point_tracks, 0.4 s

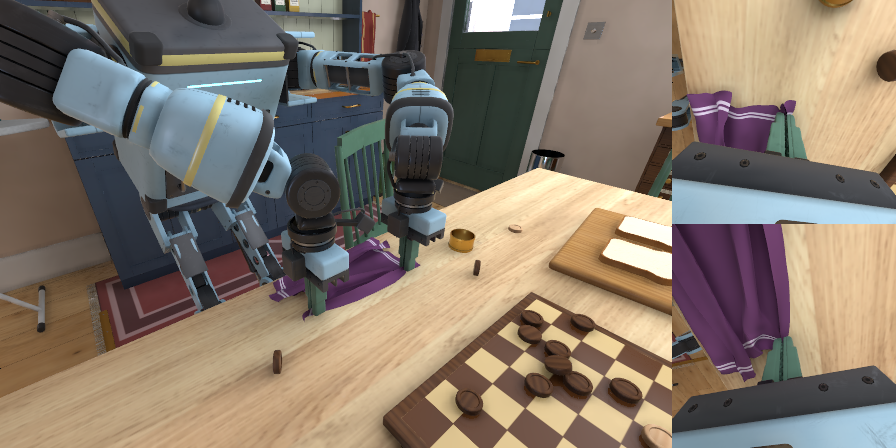R -31 131 545, 2 88 48, 60 38 -70, 2. L 137 74 646, 2 88 48, 59 38 -72, 2. Base. Camera 388, -1 -88 -48
0: (312.0, 240.8, 0.487)
1: (311.9, 300.3, 0.553)
2: (319.4, 307.6, 0.537)
10: (411.9, 205.3, 0.589)
11: (410.5, 264.4, 0.639)
12: (402.1, 259.1, 0.654)
base: (0.000, 0.000, 0.000)

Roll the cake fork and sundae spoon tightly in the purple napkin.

0: (312.0, 240.5, 0.487)
1: (311.7, 299.9, 0.553)
2: (319.6, 307.6, 0.537)
10: (413.0, 205.5, 0.588)
11: (411.1, 264.4, 0.639)
12: (402.6, 259.0, 0.654)
